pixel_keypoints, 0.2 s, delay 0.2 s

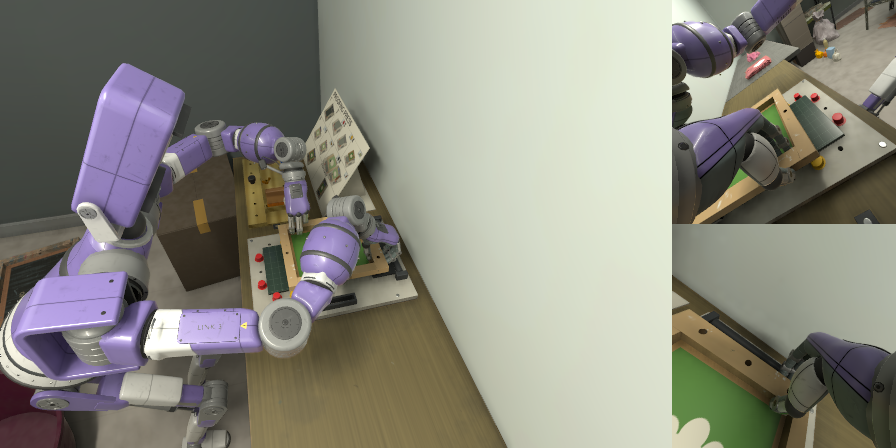R 117 82 971, -2 71 70, 96 -18 20, 27, tips 15 21 124, 21 63 125, 4 63 125, -12 63 121. L -121 7 1045, -2 72 70, -23 -68 69, 19, tips 14 -28 124, 24 -61 126, 6 -61 125, -10 -43 56. Base. Camera 822, 0 -71 -71

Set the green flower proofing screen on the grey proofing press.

R545505516535552517546549513t503530491i499484495m500492497r500495498 L456464516458506509459514519t501472490i497516494m500512495r500500500 B500500500
